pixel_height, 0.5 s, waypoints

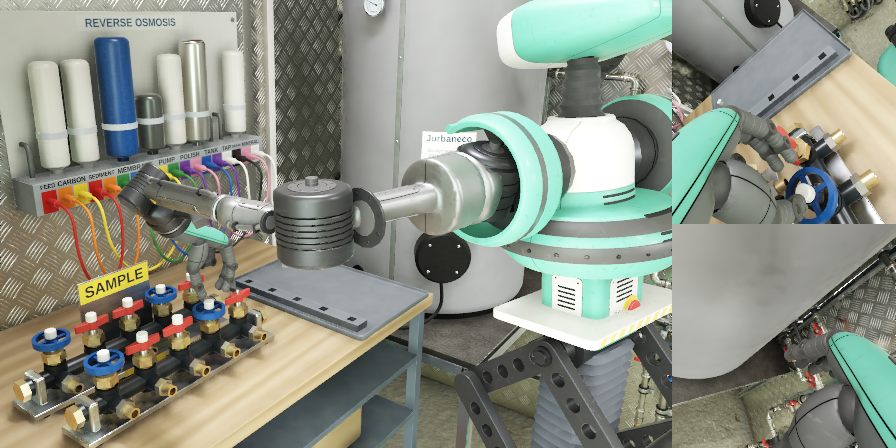R 553 196 1394, 0 100 -1, -13 1 99, 96, tips 15 -12 123, 21 106 124, 4 106 125, -13 107 122, -28 104 102. L -208 452 981, 0 100 1, -63 0 -78, 29, tips 15 -25 124, 24 -69 126, 6 -69 126, -10 -41 66, -21 -39 60. Base. Camera 597, 0 32 95, 100 -1 0

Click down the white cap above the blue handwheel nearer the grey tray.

R584106400 L208298126500500500501t500500500i500499500m500500500r500500500l501500499 B500500500
